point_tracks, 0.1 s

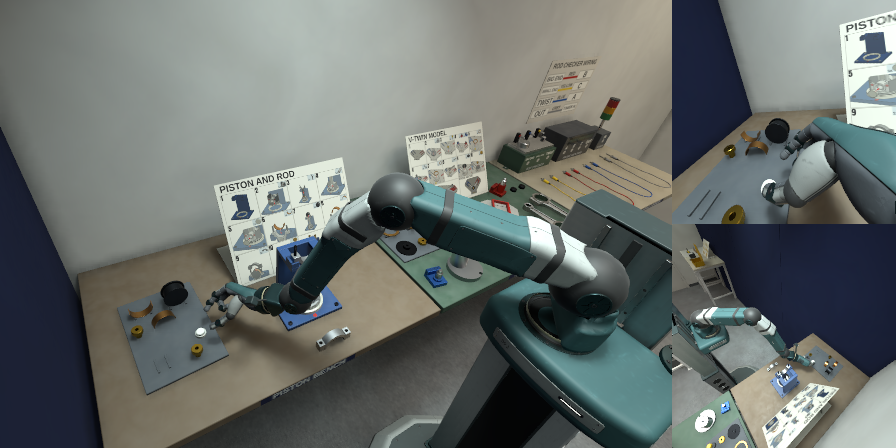R -306 226 952, -76 65 6, -47 -60 64, 25, tips 15 19 125, 15 75 125, 6 43 74. Base. Camera 856, 10 -79 -61
0: (246.8, 283.4, 0.945)
1: (212.9, 321.7, 0.938)
2: (208.1, 307.9, 0.967)
3: (0.015, 0.019, 0.125)
4: (0.015, 0.075, 0.125)
5: (0.006, 0.043, 0.074)
base: (0.000, 0.000, 0.000)

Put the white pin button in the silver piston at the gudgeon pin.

0: (250.1, 289.2, 0.961)
1: (214.1, 325.3, 0.948)
2: (210.1, 311.6, 0.978)
4: (0.015, 0.075, 0.126)
5: (0.006, 0.044, 0.073)
